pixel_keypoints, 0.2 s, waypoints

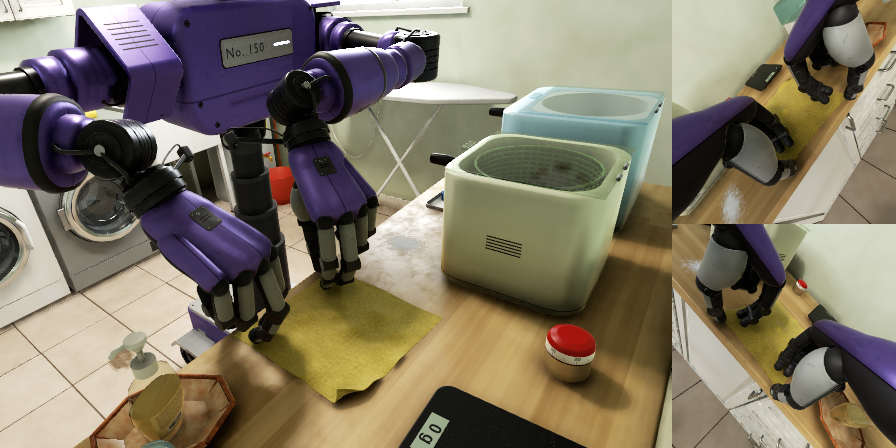R -153 163 758, 4 88 48, 92 15 -35, 31, tips 26 53 218, 41 111 219, 11 110 219, -17 70 115, -38 69 104. L -20 88 881, 5 87 49, -47 -41 78, 30, tips 26 -54 217, 41 -110 219, 11 -110 219, -17 -70 115, -37 -68 104. Camera 515, -7 -88 -47

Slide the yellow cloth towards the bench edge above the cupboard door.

R391555504390639502413647507t500500500i500499500m500500500r500500500l500500500 L472485512472553515485574512t500500501i500500500m500500501l500500500
